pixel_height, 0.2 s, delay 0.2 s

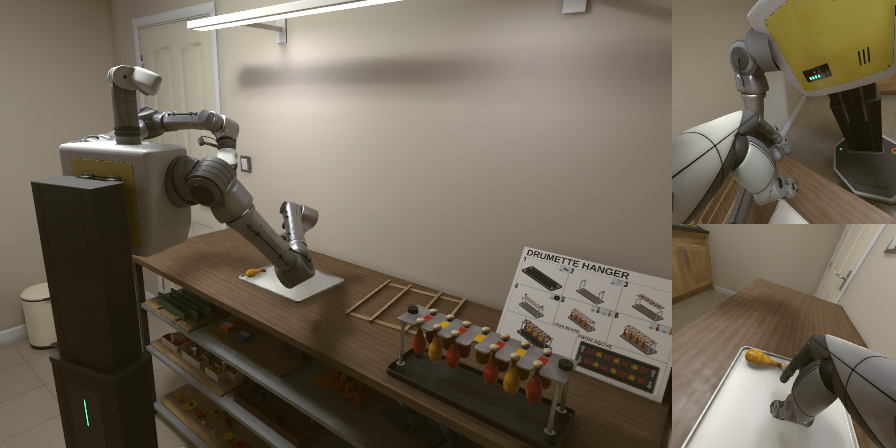R -224 620 1632, -19 96 -22, -64 5 77, 17, tips 15 28 134, 17 74 136, 7 47 80, -11 44 71. L -372 303 1456, 0 100 0, -26 0 96, 35, tips 14 -25 134, 25 -77 136, 7 -76 135, -11 -44 71. Base. Camera 691, 0 27 96, 100 -2 0

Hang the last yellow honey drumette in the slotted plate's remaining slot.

R263262049501481504499t500500500i500500500m500500500r500500500 L224191388500500500500t500500500r500500499 B500500500
